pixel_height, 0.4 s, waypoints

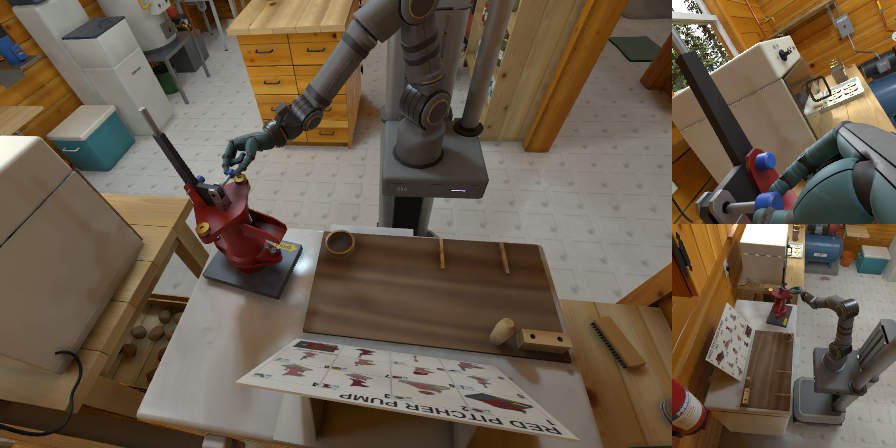R -264 441 521, -30 25 -92, -95 0 31, 6, tips 13 26 104, 13 51 105, 6 38 53. Base. Camera 722, -7 78 63, 100 9 0

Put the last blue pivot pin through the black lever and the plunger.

R229172282500500500494t501511497i502489496m500500501 B500500500
